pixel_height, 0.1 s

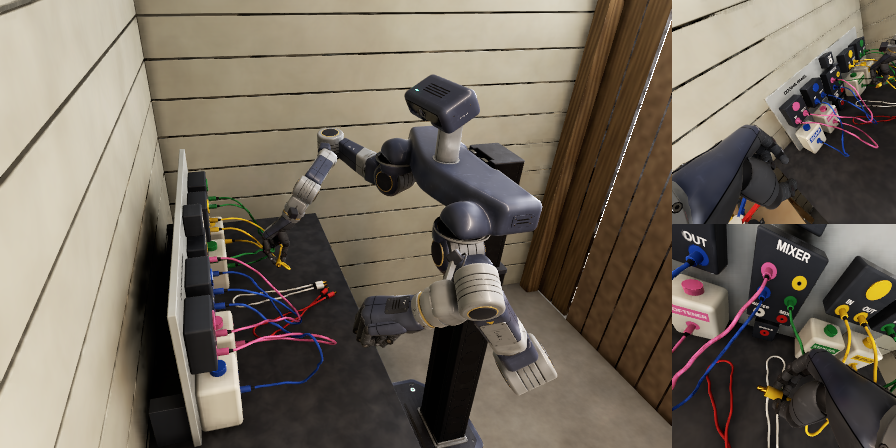R -161 841 1213, 13 97 -21, -99 15 7, 8, tips 14 34 124, 24 58 126, 7 56 125, -10 43 56, -22 42 51. L 80 607 632, -17 96 21, 96 22 -20, 12, tips 15 -28 124, 16 -66 125, 6 -44 75, -10 -40 66, -21 -39 59. Base. Camera 1014, 1 51 86, 100 -2 0

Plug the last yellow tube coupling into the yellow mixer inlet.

R274257188499518496492t503523492i497487495m499490495r500500500l501499501 L372336407500500500499t500500500i500500500m500500500r500500499l501500499 B500500500
